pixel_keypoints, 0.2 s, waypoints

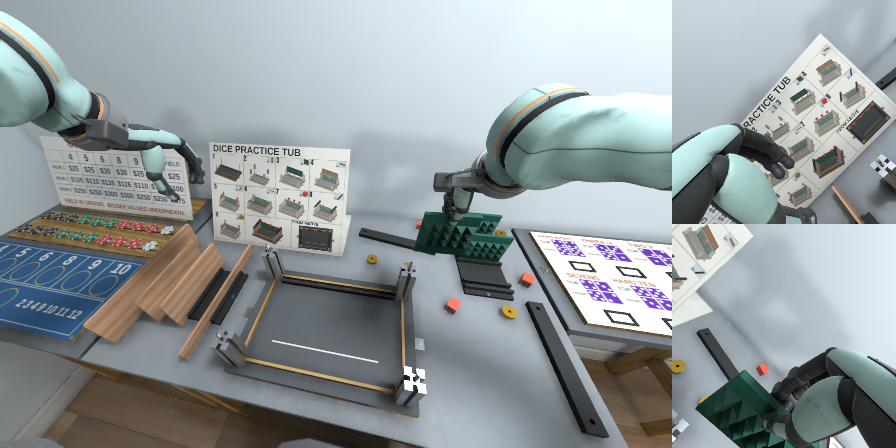R 205 -12 394, 4 74 67, 19 -66 72, 4, tips 13 31 104, 20 46 105, 5 47 105. L -250 -63 371, 3 74 67, -20 66 -72, 39, tips 13 -13 104, 20 -65 105, 5 -65 105. Base. Camera 516, -3 -74 -67

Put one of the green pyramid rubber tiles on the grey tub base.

R590364430573478448572468440t501510497i498493497m500496498 L304325502334459495362428505t500500500i500499500m500500500
